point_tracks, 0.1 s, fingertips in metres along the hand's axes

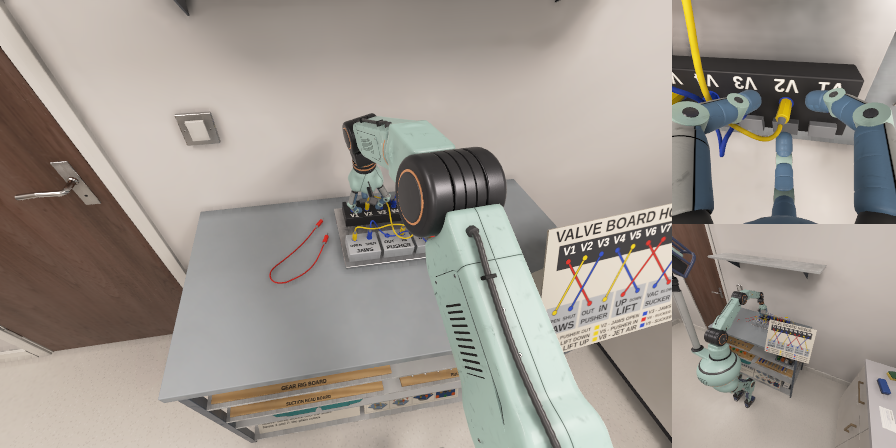R 92 -62 860, 13 57 81, -93 -22 30, 46, tips 0 -32 146, 27 15 146, -27 16 146. Base. Camera 1523, 0 -68 -74
0: (364.1, 173.5, 0.762)
1: (377.0, 204.4, 0.850)
2: (355.5, 199.9, 0.870)
3 thumb: (0.000, -0.032, 0.146)
4 index: (0.027, 0.015, 0.146)
5 middle: (-0.027, 0.016, 0.146)
base: (0.000, 0.000, 0.000)

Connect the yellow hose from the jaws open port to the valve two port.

0: (364.7, 167.0, 0.746)
1: (379.5, 199.5, 0.832)
2: (354.3, 194.3, 0.855)
3 thumb: (0.000, -0.040, 0.147)
4 index: (0.029, 0.017, 0.147)
5 middle: (-0.029, 0.017, 0.147)
